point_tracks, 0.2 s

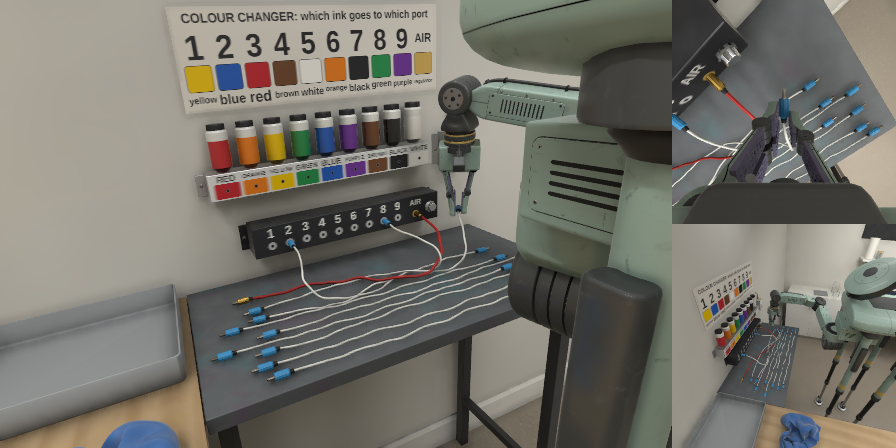R 280 -43 905, 13 88 46, 95 2 -30, 12. Base. Camera 416, -8 -94 -33
0: (458.3, 154.2, 0.850)
1: (450.2, 204.3, 0.910)
2: (464.6, 204.4, 0.900)
base: (0.000, 0.000, 0.000)

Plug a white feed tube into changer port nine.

0: (446.9, 154.4, 0.843)
1: (440.6, 205.2, 0.900)
2: (449.7, 204.9, 0.897)
